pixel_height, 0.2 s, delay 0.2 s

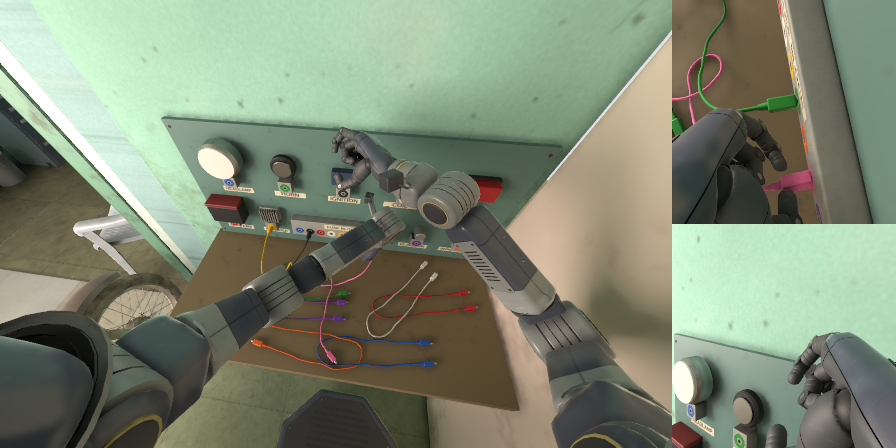R -7 302 417, -75 58 33, -11 -59 80, 25, tips 16 19 106, 16 74 107, 6 44 74, -10 40 66, -22 39 60. L 126 661 471, 50 76 41, 82 -56 5, 10, tips 16 -29 108, 19 -61 109, 7 -45 62, -10 -44 55, -23 -42 50. Base. Camera 758, 0 76 65, 100 0 0

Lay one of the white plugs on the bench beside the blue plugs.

R352161460497527498501t501500500m500500499r500500500l500500500 L366251120503514501515t500509500i498487499m500501511r500502506l501502506 B500500500
